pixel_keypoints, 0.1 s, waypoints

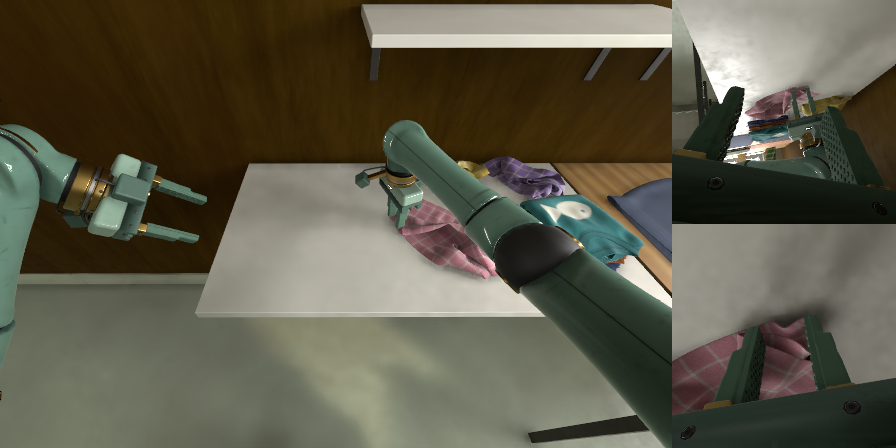R 149 -17 663, 8 66 75, -33 -69 65, 32. L -241 -11 452, 67 28 69, 0 -93 38, 61. Base. Head 0 48. Camera 1269, 0 -67 -74

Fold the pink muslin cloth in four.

R562438513563503511554482511 L269450502362458501353523501 B500501500 E499500
